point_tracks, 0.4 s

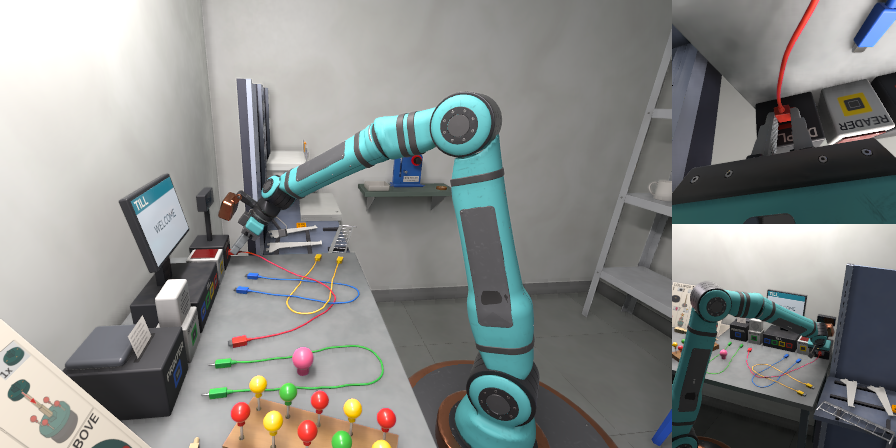R -309 75 1055, -63 75 19, 12 34 -93, 19. Camera 1249, 3 -94 -34
0: (257.9, 217.8, 1.032)
1: (235.8, 244.6, 1.073)
2: (233.9, 249.8, 1.036)

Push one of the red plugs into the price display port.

0: (255.8, 219.5, 1.033)
1: (231.0, 245.8, 1.063)
2: (229.9, 248.5, 1.044)
